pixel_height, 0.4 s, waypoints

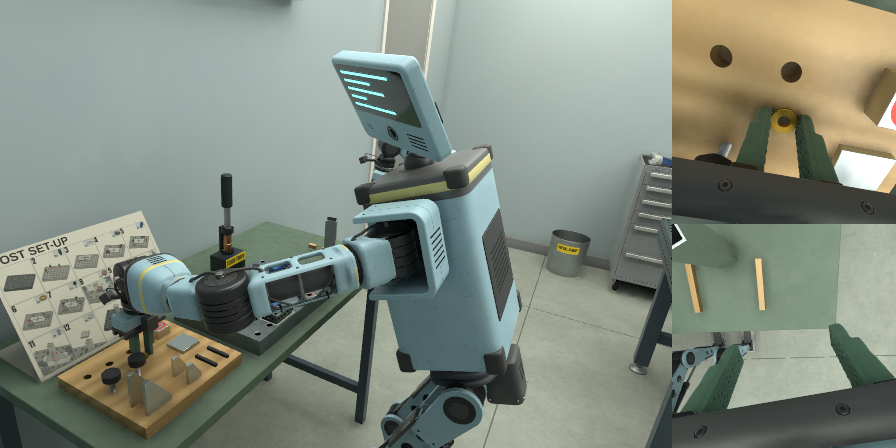R 176 512 1613, -13 99 4, 31 0 95, 81. L -413 707 933, 0 100 0, 49 0 87, 24. Base. Camera 719, 2 35 94, 100 -6 0

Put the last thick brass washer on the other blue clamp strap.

L149336049500500500477 B500500500
